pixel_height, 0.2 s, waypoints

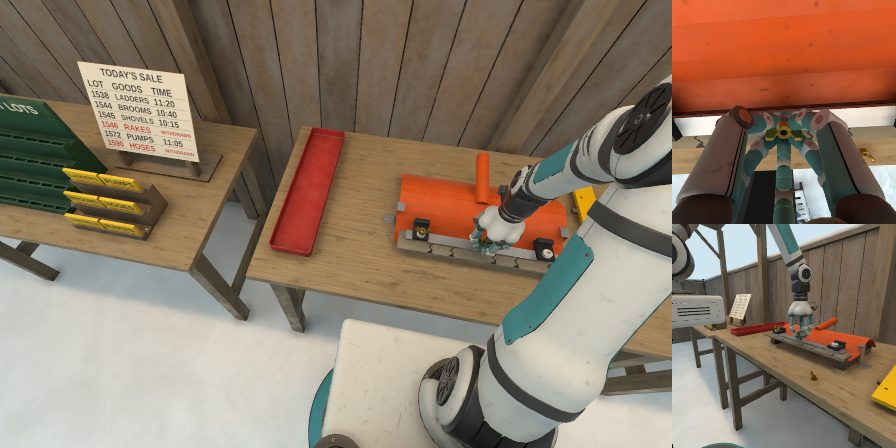R 408 739 398, 0 100 0, 36 0 -93, 18, tips 0 -24 147, 20 -6 146, 8 11 147, -8 12 147, -13 -4 147. Base. Camera 833, 0 85 53, 100 0 0

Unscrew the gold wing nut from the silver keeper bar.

R483243094500500500482t500505500i500500500m496495500r503495500l506502500 B500500500
